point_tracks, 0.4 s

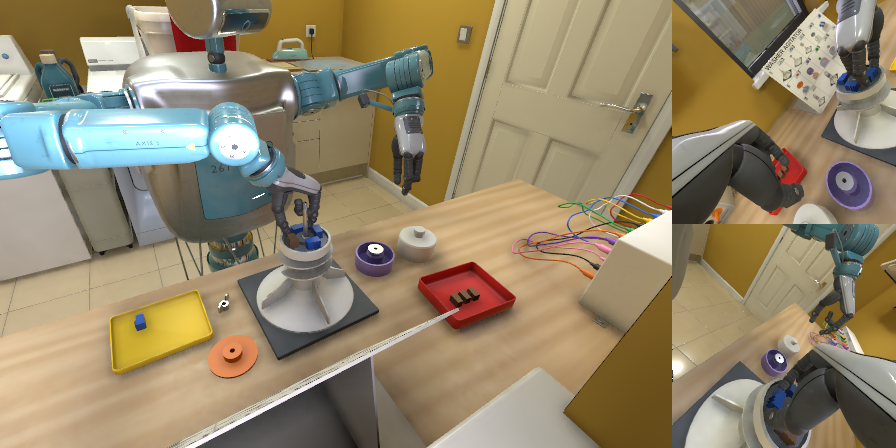R -70 3 634, -5 83 55, 86 -25 45, 18, tips 15 23 124, 15 68 125, 7 45 63. L 138 -85 711, -5 83 55, -19 -55 81, 17, tips 15 -24 124, 15 -70 125, 7 -43 74. Base. Camera 1328, 4 -83 -56
0: (296.5, 165.7, 0.567)
1: (288.2, 227.3, 0.625)
2: (306.6, 222.2, 0.642)
3: (0.015, 0.023, 0.124)
4: (0.015, 0.068, 0.125)
5: (0.007, 0.045, 0.063)
10: (410.4, 126.6, 0.644)
11: (397.5, 178.9, 0.726)
12: (403.7, 187.0, 0.696)
13: (0.015, -0.024, 0.124)
14: (0.015, -0.070, 0.125)
15: (0.007, -0.043, 0.074)
base: (0.000, 0.000, 0.000)

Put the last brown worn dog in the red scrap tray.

0: (296.0, 158.9, 0.560)
1: (287.7, 221.8, 0.619)
2: (306.2, 216.9, 0.635)
3: (0.015, 0.024, 0.124)
4: (0.015, 0.069, 0.125)
5: (0.007, 0.044, 0.073)
10: (406.1, 125.1, 0.635)
11: (393.6, 178.3, 0.717)
12: (399.7, 186.4, 0.687)
14: (0.015, -0.069, 0.125)
15: (0.007, -0.044, 0.074)
